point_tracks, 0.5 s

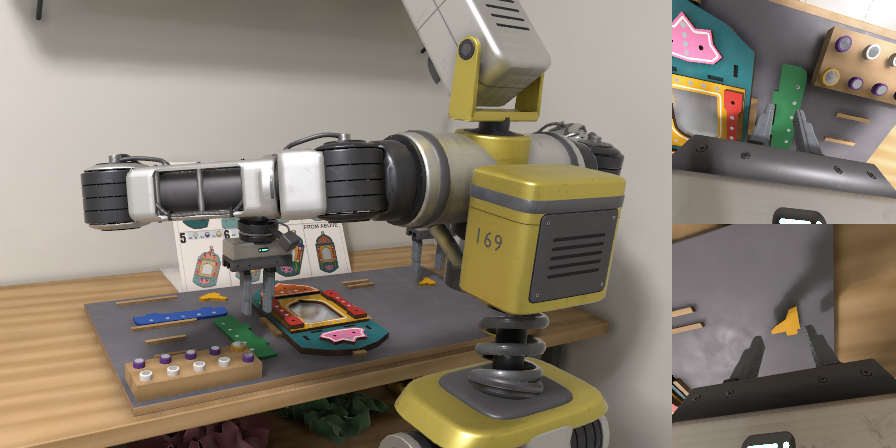R 214 98 1499, -7 97 24, 86 -6 50, 58. L -137 143 1114, -4 98 20, -87 7 -50, 28. Base. Camera 509, 7 -97 -25
0: (432.1, 215.0, 1.470)
1: (413.2, 266.3, 1.479)
2: (439.4, 263.1, 1.518)
10: (256.9, 238.0, 1.090)
11: (243.3, 307.0, 1.102)
12: (268.7, 303.3, 1.126)
base: (0.000, 0.000, 0.000)

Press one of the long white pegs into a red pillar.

0: (432.1, 215.0, 1.469)
1: (413.2, 266.3, 1.479)
2: (439.4, 263.1, 1.518)
10: (225.5, 258.6, 0.982)
11: (211.8, 336.5, 0.986)
12: (240.9, 332.1, 1.010)
